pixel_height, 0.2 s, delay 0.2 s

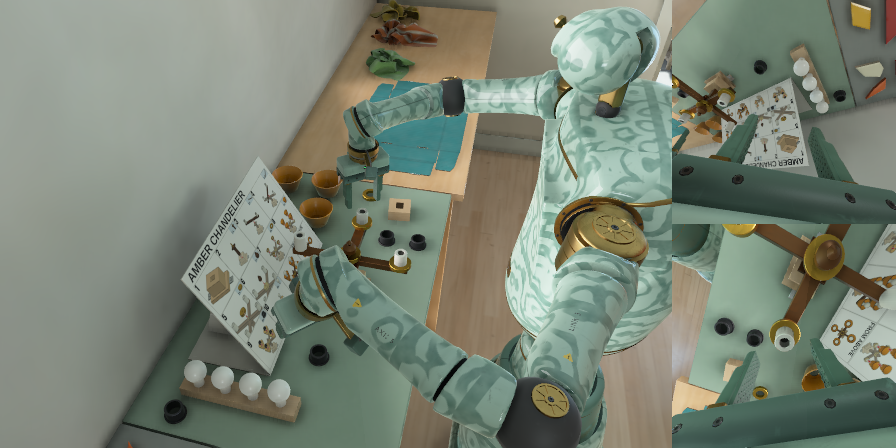R 40 845 1063, 0 100 0, -92 0 -39, 62. L -74 723 597, -25 88 41, -85 1 -52, 62. Base. Camera 1047, -2 66 76, 100 3 0

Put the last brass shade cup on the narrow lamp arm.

R362196206 L301320325 B500499502
